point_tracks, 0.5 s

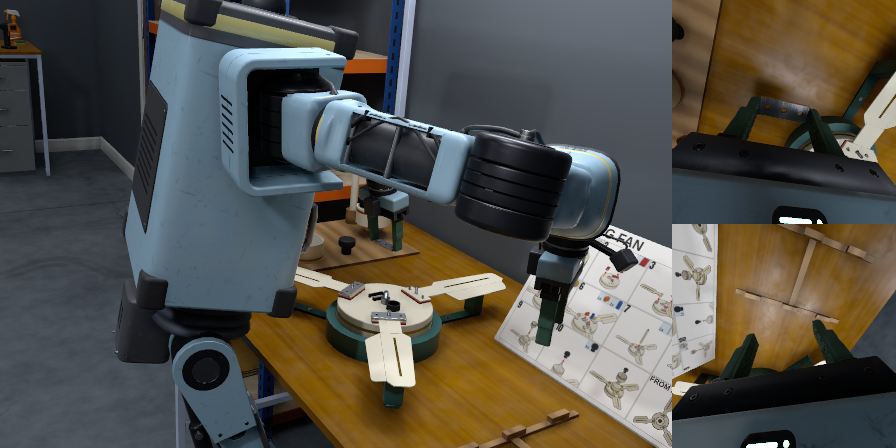R 318 151 1018, -6 94 33, -49 26 -83, 74. L 111 36 1532, 8 90 44, 64 29 -71, 63. Base. Camera 668, 6 -94 -34
0: (563.4, 249.4, 0.978)
1: (556.3, 312.6, 1.057)
2: (542.1, 337.1, 0.979)
10: (382.1, 189.9, 1.480)
11: (397.9, 245.0, 1.502)
12: (372.1, 233.5, 1.562)
base: (0.000, 0.000, 0.000)

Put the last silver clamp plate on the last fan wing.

0: (563.3, 249.5, 0.978)
1: (556.2, 312.6, 1.057)
2: (542.0, 337.2, 0.979)
10: (400.1, 210.6, 1.375)
11: (413.9, 269.2, 1.397)
12: (392.6, 257.4, 1.452)
